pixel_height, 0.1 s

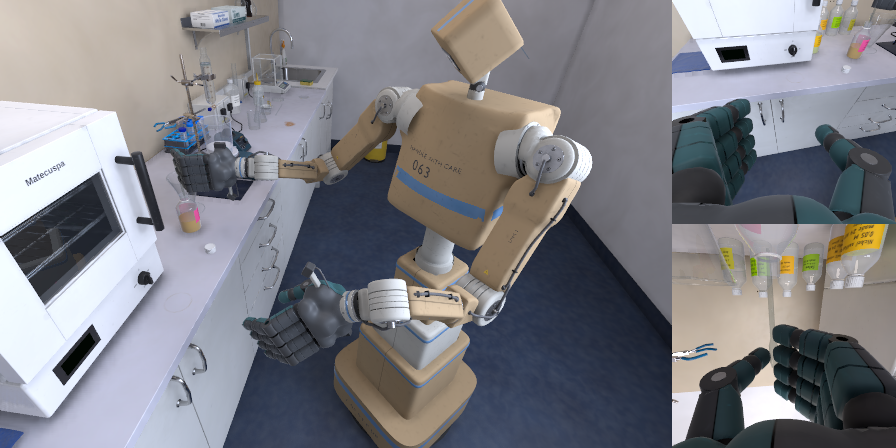R -455 481 949, -100 3 1, -1 0 -100, 4, tips 0 -34 183, 43 -4 171, 14 -4 171, -14 -4 171, -43 -4 171. L -104 607 500, -83 50 25, 29 0 96, 92, tips 0 61 180, 43 -57 184, 14 -57 184, -14 -57 184, -43 -57 184. Camera 726, 2 58 82, 100 -4 0

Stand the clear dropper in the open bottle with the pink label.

R179172224500500500496t500502499i500499499m500498499r500498499l500499499 L276315119500500500501t500501500i500499500m500499500r500500500l500500500
